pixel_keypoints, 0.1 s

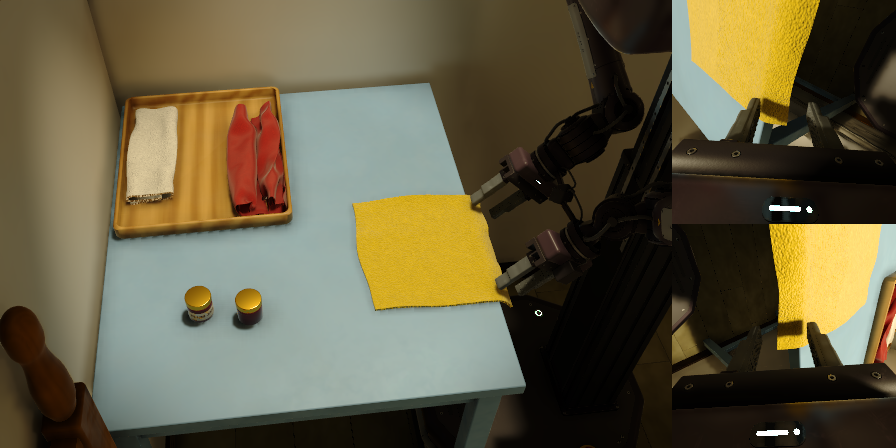R 282 -36 1404, -70 53 47, -70 -40 -59, 50. L 302 103 1283, -66 55 51, 71 24 67, 52. Base. Camera 1039, 0 -66 -75

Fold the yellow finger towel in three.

R702415500659480499639459501 L733532500686594498664583501 B500500500
